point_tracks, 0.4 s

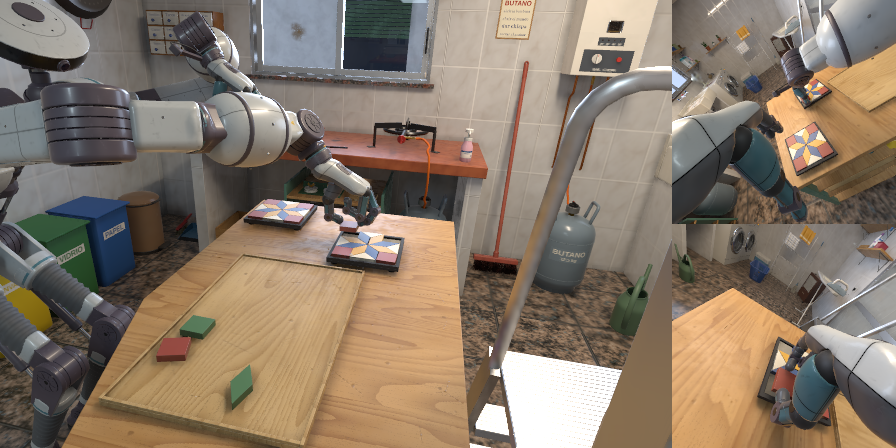R 34 4 1032, -1 93 37, 95 12 -29, 20, tips 24 30 134, 25 85 135, 9 56 79. L -264 -263 1131, -4 92 38, -97 -12 19, 119, tips 22 14 152, 30 -130 154, 6 -130 154. Camera 445, 4 -92 -38
0: (350.1, 177.2, 0.987)
1: (341.2, 223.7, 1.038)
2: (357.1, 225.7, 1.026)
3: (0.024, 0.030, 0.134)
4: (0.025, 0.085, 0.135)
5: (0.009, 0.056, 0.079)
10: (234.3, 77.5, 1.085)
11: (212.8, 122.8, 1.145)
12: (261.0, 126.8, 1.118)
13: (0.022, 0.014, 0.152)
14: (0.030, -0.130, 0.154)
15: (0.006, -0.130, 0.154)

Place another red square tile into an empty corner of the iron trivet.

0: (350.3, 180.7, 0.996)
1: (344.3, 227.1, 1.044)
2: (354.2, 228.3, 1.037)
3: (0.025, 0.038, 0.131)
4: (0.026, 0.076, 0.132)
10: (234.1, 77.4, 1.084)
11: (212.7, 122.7, 1.144)
12: (260.9, 126.6, 1.117)
